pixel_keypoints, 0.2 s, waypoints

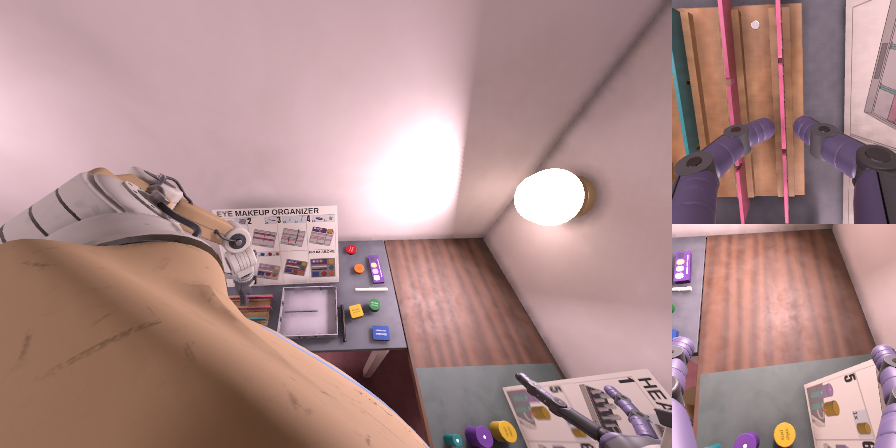R 416 291 399, 10 -14 99, 99 9 -8, 126, tips 0 -74 146, 0 74 147. L -311 251 786, -20 66 72, -3 -74 67, 13, tips 0 15 146, 0 -14 146. Base. Head 42 48. Camera 792, 0 -67 -74

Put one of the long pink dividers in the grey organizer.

R819859500t500500500i500500500 L409582508413598512410615503t500500500i500500500 B500500500
